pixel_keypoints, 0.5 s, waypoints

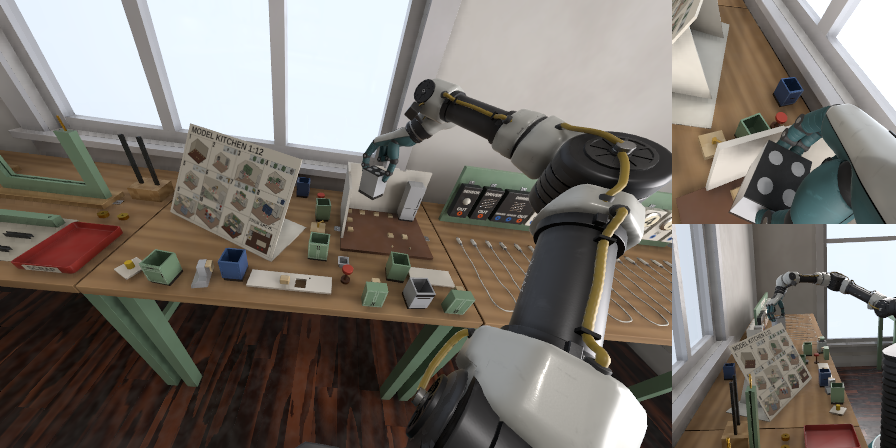R 114 -148 644, -28 84 46, -66 -52 54, 52, tips 15 12 124, 23 79 126, 6 79 125, -10 42 57, -22 41 52. Base. Head -45 30. Camera 503, 13 -79 -61

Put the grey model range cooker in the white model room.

R541400651527455655523443654t501527495i499486498m500486497r500500500l501499501 B500500500
